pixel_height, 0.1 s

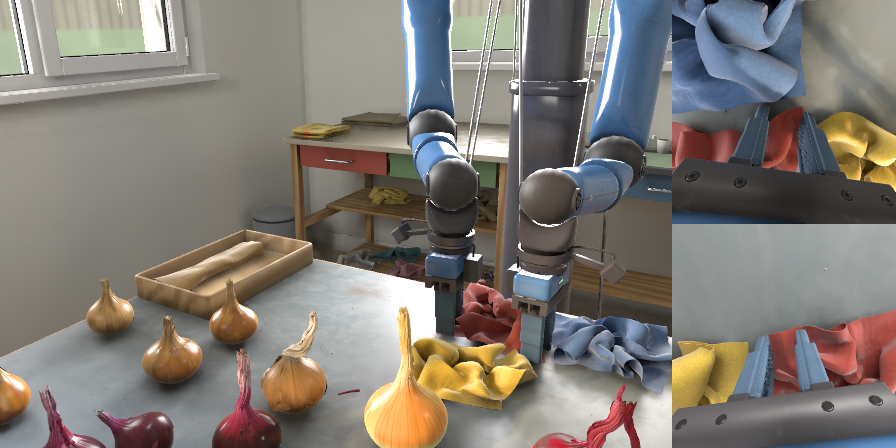R 163 438 831, 0 100 0, 47 0 88, 26. L 273 438 746, -1 100 0, -60 -1 -80, 33. Base. Camera 452, -1 31 95, 100 3 0

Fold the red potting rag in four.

R448322010500500500494 L535346013501500500494 B500500500
